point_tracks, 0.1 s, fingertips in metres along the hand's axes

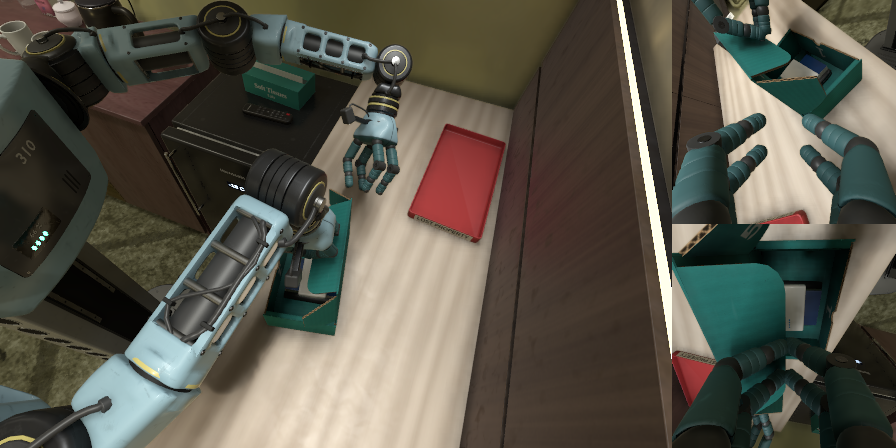R -37 34 559, 7 33 94, -99 -10 11, 0, tips 18 -3 128, 19 7 131, -19 6 130, -19 -4 131. L 57 -79 650, -22 96 15, -59 -25 77, 34, tips 18 25 131, 19 -25 131, -19 -25 131, -19 25 131. Base. Camera 1534, 4 -54 -84
0: (301.8, 218.8, 0.446)
1: (319.2, 243.4, 0.558)
2: (307.7, 242.1, 0.560)
3 thumb: (0.018, -0.003, 0.128)
4 index: (0.019, 0.007, 0.131)
5 middle: (-0.019, 0.006, 0.130)
6 ring: (-0.019, -0.004, 0.131)
10: (378.1, 121.9, 0.631)
11: (355.2, 181.0, 0.670)
12: (373.1, 185.3, 0.629)
13 thumb: (0.018, 0.025, 0.131)
14 index: (0.019, -0.025, 0.131)
15 middle: (-0.019, -0.025, 0.131)
16 ring: (-0.019, 0.025, 0.131)
base: (0.000, 0.000, 0.000)

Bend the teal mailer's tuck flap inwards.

0: (297.5, 211.7, 0.433)
1: (316.3, 238.2, 0.545)
2: (304.5, 236.9, 0.548)
3 thumb: (0.019, 0.008, 0.123)
4 index: (0.019, -0.019, 0.115)
5 middle: (-0.019, -0.019, 0.115)
6 ring: (-0.019, 0.021, 0.114)
10: (378.4, 122.1, 0.632)
11: (355.4, 181.2, 0.671)
12: (373.3, 185.6, 0.629)
15 middle: (-0.019, -0.026, 0.131)
